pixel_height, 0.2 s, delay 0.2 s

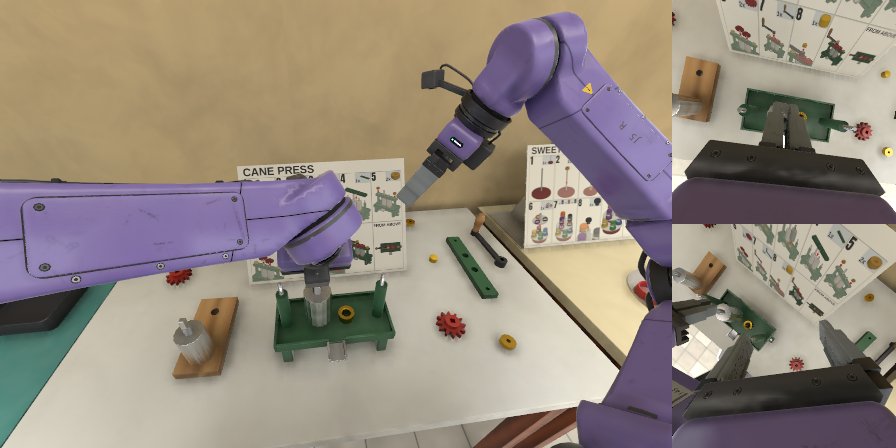R 143 217 403, -38 89 25, 56 0 83, 94. L -35 327 309, -6 87 50, 99 0 13, 10. Base. Camera 538, 0 60 80, 100 0 0

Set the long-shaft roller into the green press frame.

R421186291500502500500 L314258233500500500512 B500500500
